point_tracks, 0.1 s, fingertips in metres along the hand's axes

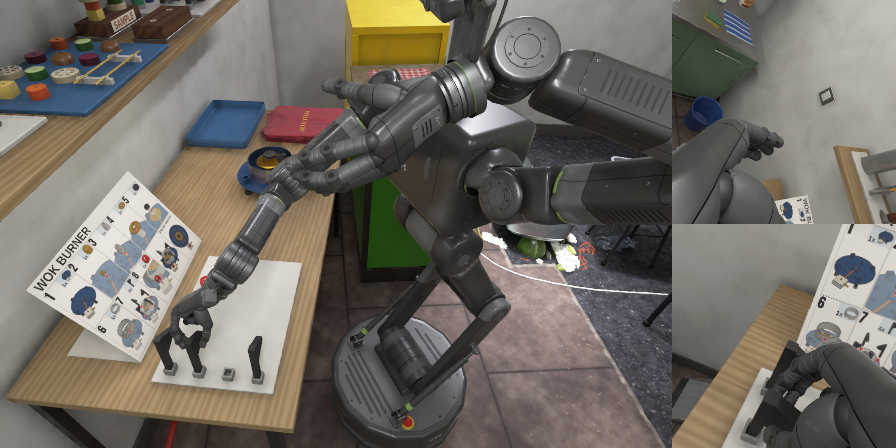R -316 261 884, -3 94 34, -99 -7 9, 24, tips 15 27 124, 24 66 126, 6 66 126, -10 40 66, -22 39 60. L -23 -111 444, -91 -12 39, 29 -87 40, 96, tips 15 12 123, 21 -106 124, 4 -106 125, -13 -107 122, -28 -104 102. Base. Camera 901, -1 -74 -68
0: (187.4, 293.0, 0.843)
1: (202.1, 341.5, 0.882)
2: (182.9, 339.6, 0.886)
3 thumb: (0.015, 0.027, 0.124)
4 index: (0.024, 0.066, 0.126)
5 middle: (0.006, 0.066, 0.126)
6 ring: (-0.010, 0.040, 0.066)
7 little: (-0.022, 0.039, 0.060)
10: (422.2, 126.9, 0.397)
11: (329.8, 85.6, 0.467)
12: (297.7, 165.9, 0.420)
13 thumb: (0.015, 0.012, 0.123)
14 index: (0.021, -0.106, 0.124)
15 middle: (0.004, -0.106, 0.125)
16 ring: (-0.013, -0.107, 0.122)
17 little: (-0.028, -0.104, 0.102)
base: (0.000, 0.000, 0.000)

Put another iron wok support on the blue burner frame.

0: (187.4, 293.0, 0.843)
1: (200.2, 341.3, 0.883)
2: (184.8, 339.8, 0.886)
3 thumb: (0.015, 0.030, 0.124)
4 index: (0.024, 0.060, 0.125)
5 middle: (0.006, 0.060, 0.125)
6 ring: (-0.010, 0.040, 0.065)
7 little: (-0.021, 0.039, 0.059)
10: (422.0, 126.8, 0.397)
11: (329.7, 85.6, 0.467)
12: (297.5, 165.8, 0.420)
